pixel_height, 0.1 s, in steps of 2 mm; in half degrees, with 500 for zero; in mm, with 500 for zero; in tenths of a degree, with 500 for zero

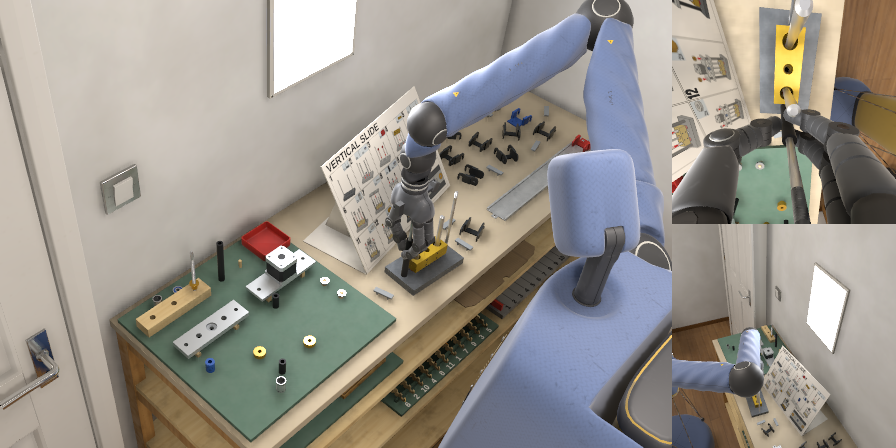R 243 1368 1397, 2 100 -3, 66 -4 -75, 0, tips 0 -14 176, 15 9 178, -15 10 178. Base. Camera 2334, 4 68 73, 100 -6 0

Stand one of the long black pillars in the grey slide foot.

R406245484500500500499t500503499i500499499m500497499 B500500500
